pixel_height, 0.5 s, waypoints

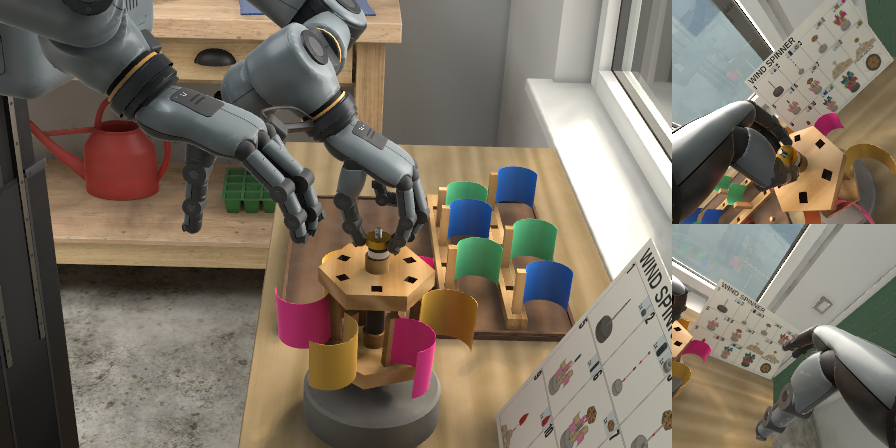R -70 433 832, 21 98 -7, 93 -22 -29, 96, tips 17 -13 122, 29 106 123, 6 107 125, -18 107 121. L 60 562 1038, 3 100 0, -97 3 22, 25, tips 17 -24 123, 25 -66 125, 6 -66 124, -13 -40 67. Base. Camera 812, 1 47 88, 100 -2 0

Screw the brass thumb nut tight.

R249217379t500500500i500500500m500500500r500500500 L378236249501532500482t501489498i499508498m500506498r500500497 B500500501
